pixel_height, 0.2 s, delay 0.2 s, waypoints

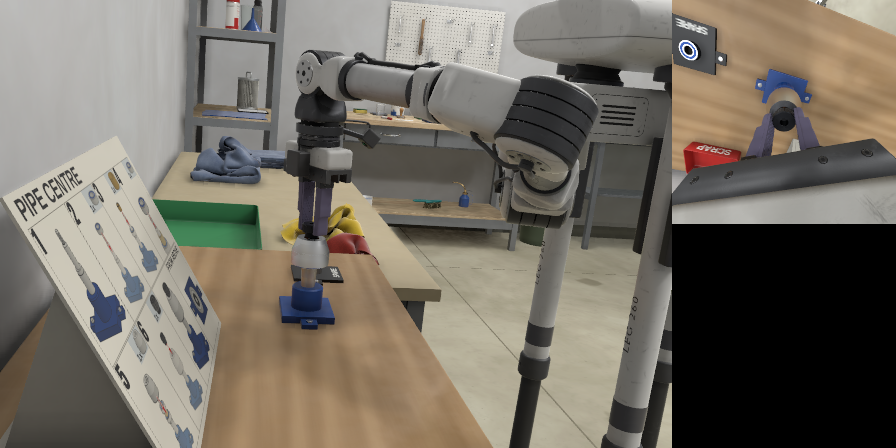R -15 243 1033, 1 100 0, 60 0 -80, 29. Base. Camera 386, 2 23 97, 100 -8 0

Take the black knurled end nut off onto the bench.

R311222146499374500471 B501500500
